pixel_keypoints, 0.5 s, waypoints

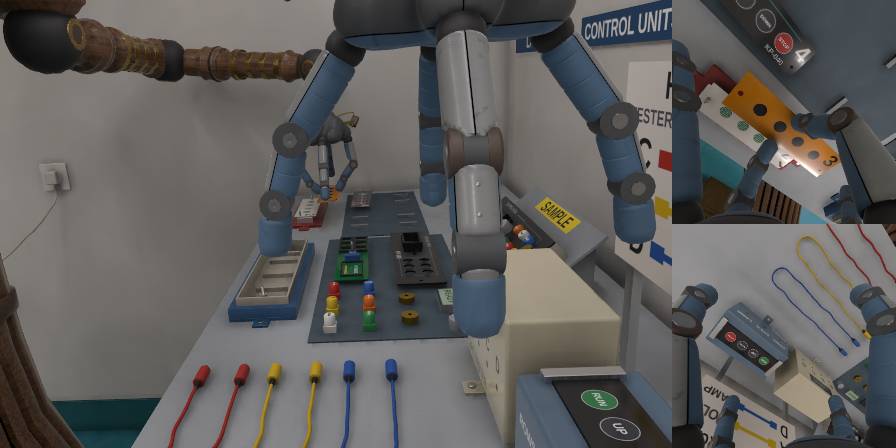R 70 0 335, 7 96 28, 8 -28 96, 195, tips 0 -110 179, 109 0 179, 0 109 179, -109 0 179. L -18 -94 1327, 10 96 27, 99 -9 -7, 31, tips 0 25 179, 134 0 167, 0 -25 179, -133 0 168. Base. Camera 351, -7 -96 -28

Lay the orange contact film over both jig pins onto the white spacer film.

R608194500t500500500m500500500 L467381526478451526464452526t500498499i504500497m500504498r500500500 B500500500
